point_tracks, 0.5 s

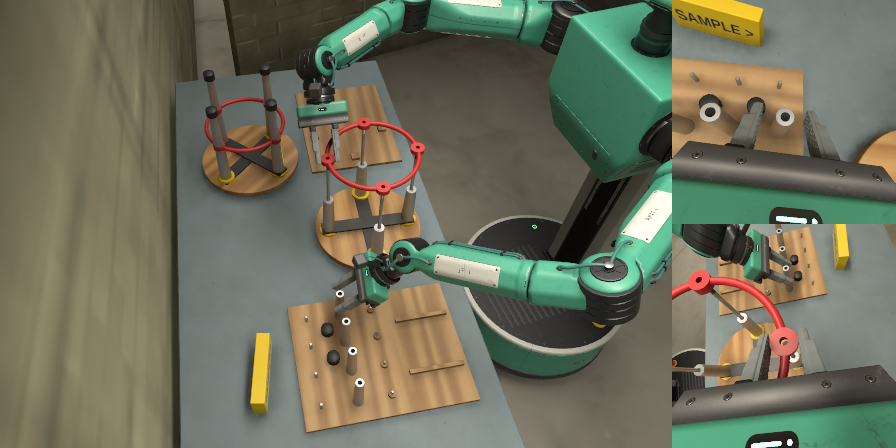R -19 -150 1257, 12 98 14, -99 14 -9, 32. L 8 166 1254, -71 49 52, -9 -78 61, 49. Base. Camera 1172, 0 -62 -79
0: (319.8, 103.1, 1.241)
1: (337.8, 155.3, 1.259)
2: (315.3, 158.1, 1.254)
10: (378.0, 273.0, 1.192)
11: (337.0, 283.4, 1.275)
12: (339.9, 309.7, 1.233)
base: (0.000, 0.000, 0.000)

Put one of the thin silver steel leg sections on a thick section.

0: (320.0, 116.8, 1.271)
1: (331.0, 168.4, 1.288)
2: (322.5, 169.5, 1.287)
10: (377.9, 275.8, 1.201)
11: (338.1, 295.0, 1.269)
12: (339.0, 302.6, 1.257)
